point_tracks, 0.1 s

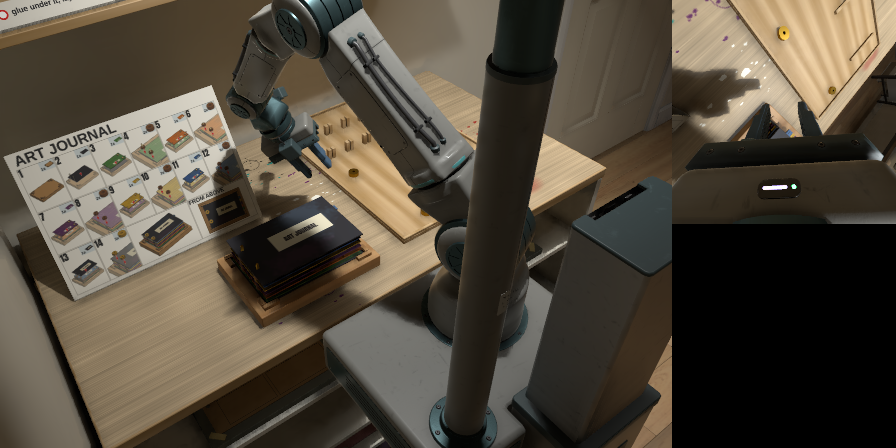R -40 -120 1252, 54 53 66, 84 -38 -38, 39. Base. Camera 863, -5 -75 -66
0: (281.7, 129.6, 1.173)
1: (304.1, 171.6, 1.264)
2: (327.5, 159.8, 1.241)
base: (0.000, 0.000, 0.000)

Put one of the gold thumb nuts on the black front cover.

0: (302.1, 123.2, 1.213)
1: (314.4, 167.6, 1.303)
2: (339.2, 159.7, 1.284)
